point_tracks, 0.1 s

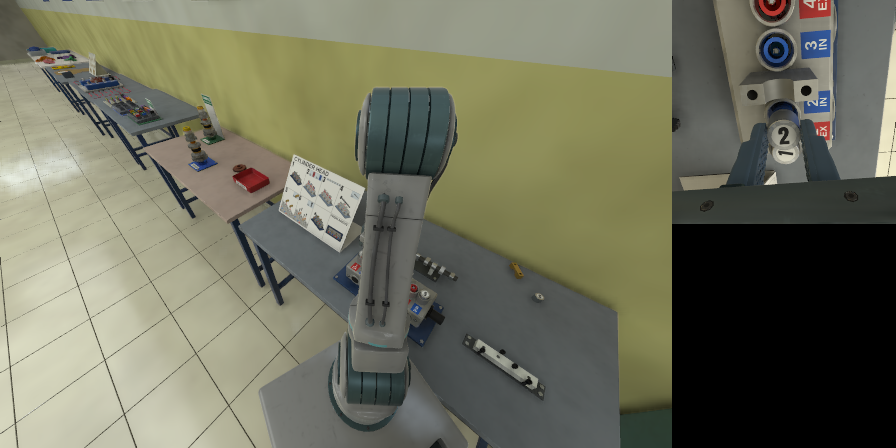R 123 99 761, 0 71 70, -66 53 -54, 27. Base. Head -29 45. Camera 778, 0 -71 -70
0: (375.9, 227.4, 0.676)
1: (375.2, 248.0, 0.773)
2: (367.4, 256.3, 0.748)
base: (0.000, 0.000, 0.000)
head: (-0.510, 0.778)

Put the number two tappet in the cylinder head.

0: (376.1, 227.7, 0.677)
1: (373.2, 250.6, 0.767)
2: (369.9, 254.2, 0.756)
